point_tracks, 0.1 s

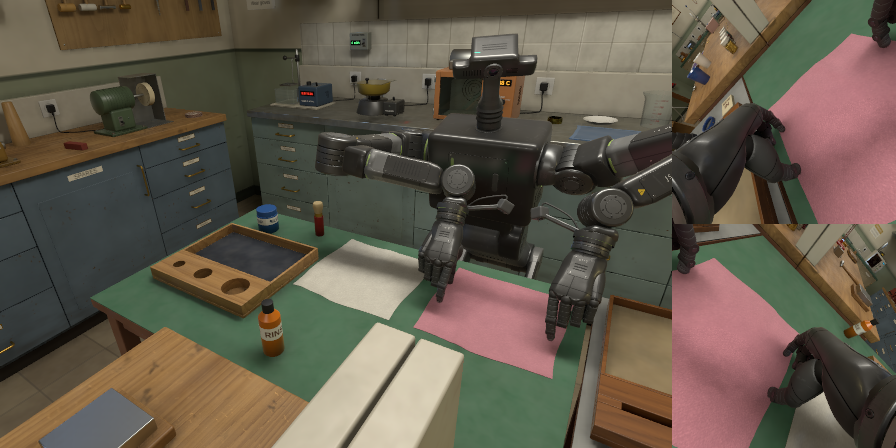R 232 135 896, 4 89 45, -48 41 -77, 38, tips 15 11 124, 15 83 125, 6 44 74, -10 40 66, -22 39 60. L 411 183 782, 5 89 45, 65 -37 66, 39, tips 15 -10 125, 15 -83 126, 6 -44 74, -10 -40 66, -21 -39 60. Base. Camera 556, -5 -89 -45
0: (448.4, 236.8, 0.842)
1: (447.8, 279.5, 0.918)
2: (440.1, 293.8, 0.873)
3: (0.015, 0.011, 0.124)
4: (0.015, 0.083, 0.125)
5: (0.006, 0.044, 0.074)
6: (-0.010, 0.040, 0.066)
7: (-0.022, 0.039, 0.060)
10: (569.3, 267.2, 0.728)
11: (561.3, 313.8, 0.801)
12: (551.8, 330.5, 0.762)
13: (0.015, -0.010, 0.125)
14: (0.015, -0.083, 0.126)
15: (0.006, -0.044, 0.074)
16: (-0.010, -0.040, 0.066)
17: (-0.021, -0.039, 0.060)
base: (0.000, 0.000, 0.000)

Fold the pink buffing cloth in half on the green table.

0: (447.3, 241.3, 0.848)
1: (446.8, 283.3, 0.923)
2: (439.1, 297.7, 0.879)
3: (0.015, 0.010, 0.124)
7: (-0.021, 0.039, 0.059)
10: (567.6, 272.1, 0.732)
11: (559.8, 318.1, 0.805)
12: (550.0, 334.8, 0.767)
14: (0.014, -0.083, 0.126)
17: (-0.021, -0.039, 0.059)
